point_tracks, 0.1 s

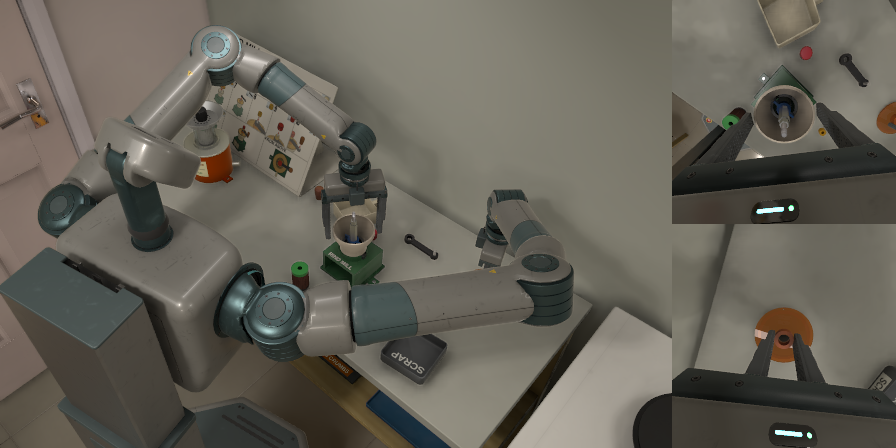R 367 140 1512, 0 69 72, -42 66 -62, 32. L 41 13 1470, 1 69 72, 99 -11 10, 111. Base. Camera 1217, 0 -69 -72
0: (494.5, 247.9, 1.425)
1: (488.4, 272.9, 1.528)
2: (482.7, 288.1, 1.496)
10: (353.2, 191.6, 1.384)
11: (379.8, 225.5, 1.477)
12: (325.0, 231.7, 1.464)
base: (0.000, 0.000, 0.000)

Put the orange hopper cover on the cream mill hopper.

0: (494.2, 246.6, 1.422)
1: (488.1, 272.1, 1.524)
2: (482.7, 286.6, 1.493)
10: (353.3, 189.8, 1.380)
11: (380.0, 223.8, 1.473)
12: (325.1, 230.1, 1.460)
